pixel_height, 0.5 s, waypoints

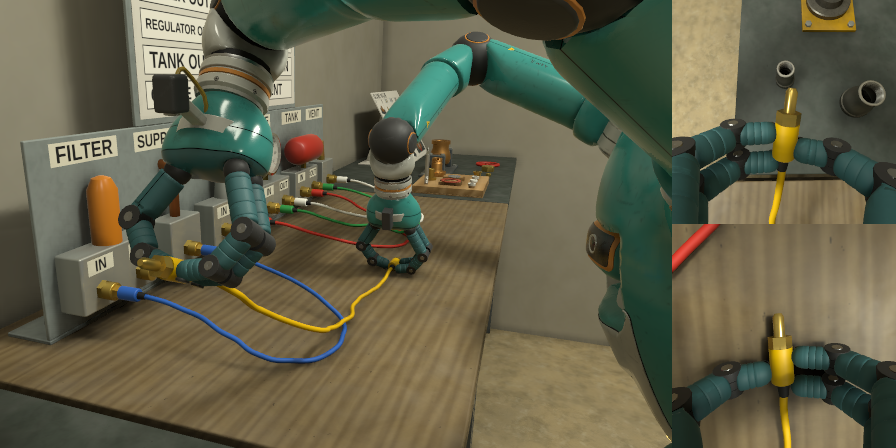R 106 324 901, 8 97 21, 94 0 -35, 13, tips 0 -17 129, 12 14 130, -12 12 129. L -113 149 376, -19 85 -50, -93 1 38, 8, tips 0 14 128, 12 -12 130, -12 -10 129. Base. Camera 325, 0 26 97, 100 -1 0

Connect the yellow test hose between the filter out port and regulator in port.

R394254029501500500487t500520488i500484491m500485493 L213286171501499499492t500481487i500519489m500517490
